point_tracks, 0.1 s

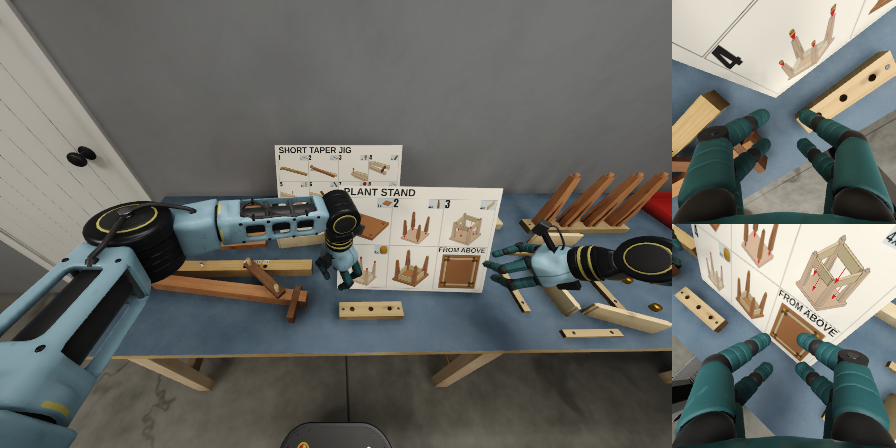R 373 96 527, -41 19 89, 76 -46 45, 26, tips 19 -21 131, 19 21 131, -19 21 131, -19 -21 131. L 7 134 592, 0 70 71, 76 46 -46, 29, tips 18 23 131, 19 -23 131, -19 -23 131, -19 23 131. Base. Head 0 45. Camera 617, 0 -70 -71
0: (565.1, 262.9, 0.420)
1: (492.5, 270.3, 0.517)
2: (501.4, 259.4, 0.538)
3: (0.019, -0.021, 0.131)
4: (0.019, 0.021, 0.131)
5: (-0.019, 0.021, 0.131)
6: (-0.019, -0.021, 0.131)
10: (338.0, 245.3, 0.507)
11: (345.1, 280.3, 0.581)
12: (330.4, 269.6, 0.603)
13: (0.018, 0.023, 0.131)
14: (0.019, -0.023, 0.131)
15: (-0.019, -0.023, 0.131)
16: (-0.019, 0.023, 0.131)
base: (0.000, 0.000, 0.000)
head: (-0.001, 0.787)

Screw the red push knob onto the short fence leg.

0: (565.3, 262.9, 0.421)
1: (492.6, 270.4, 0.517)
2: (501.6, 259.4, 0.538)
10: (338.4, 245.2, 0.507)
11: (345.3, 280.2, 0.581)
12: (330.7, 269.5, 0.603)
base: (0.000, -0.049, 0.000)
head: (-0.004, 0.785)
